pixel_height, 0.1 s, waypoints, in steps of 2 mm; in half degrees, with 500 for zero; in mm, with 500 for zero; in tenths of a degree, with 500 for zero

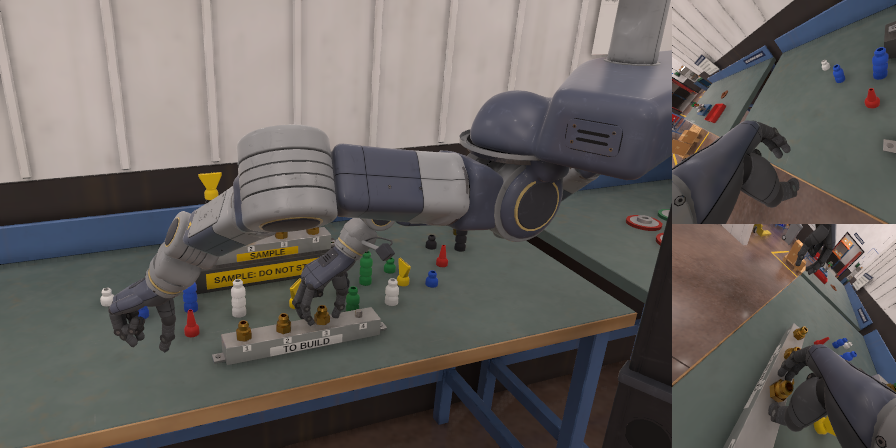R -13 646 1028, -2 100 1, -93 -1 -38, 40, tips 15 19 124, 23 74 125, 6 74 125, -10 41 66, -22 39 60. L -288 563 811, 0 100 0, 93 0 -38, 38, tips 15 -20 124, 23 -74 125, 6 -73 125, -10 -40 66, -21 -39 60. Base. Camera 1555, 1 40 92, 100 -2 0

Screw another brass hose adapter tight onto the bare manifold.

R320313455499489500499t500500500i500500500l500500500 L149339496500499500501t501500500i501499500r500499500l500500500 B500499500
